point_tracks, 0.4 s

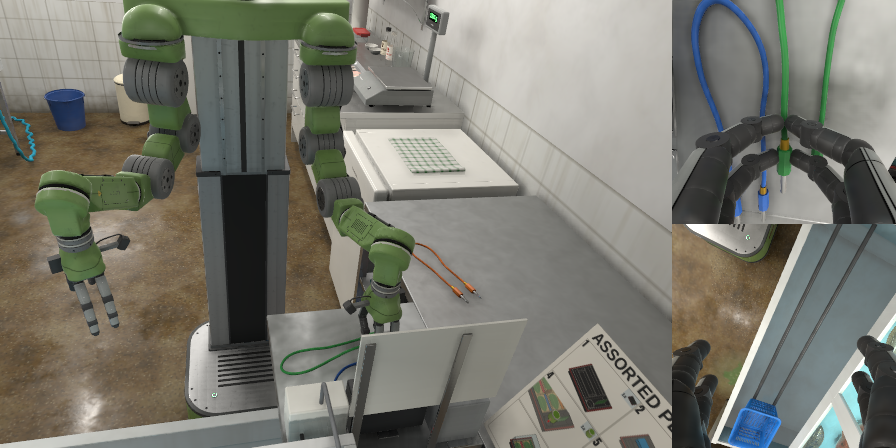R -491 159 977, -8 83 56, 62 48 -62, 126, tips 18 -74 147, 18 74 147, -18 74 147, -18 -74 147. L 89 258 1080, -8 83 55, -37 -54 76, 0, tips 18 8 145, 18 -8 145, -18 -11 146, -18 13 146. Base. Camera 1694, 8 -83 -55
0: (79.4, 254.9, 0.910)
1: (81.5, 281.7, 1.023)
2: (103.5, 323.9, 0.932)
3: (0.018, -0.074, 0.147)
4: (0.018, 0.074, 0.147)
5: (-0.018, 0.074, 0.147)
6: (-0.018, -0.074, 0.147)
10: (381.9, 298.7, 1.014)
11: (372.7, 335.6, 1.087)
12: (376.6, 342.0, 1.072)
13: (0.018, 0.008, 0.145)
14: (0.018, -0.008, 0.145)
15: (-0.018, -0.011, 0.146)
16: (-0.018, 0.013, 0.146)
base: (0.000, 0.000, 0.000)

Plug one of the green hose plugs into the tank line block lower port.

10: (383.2, 291.8, 1.002)
11: (373.7, 329.3, 1.077)
12: (377.7, 335.9, 1.061)
13: (0.018, -0.015, 0.131)
14: (0.018, 0.025, 0.123)
15: (-0.018, 0.026, 0.122)
16: (-0.018, -0.026, 0.122)
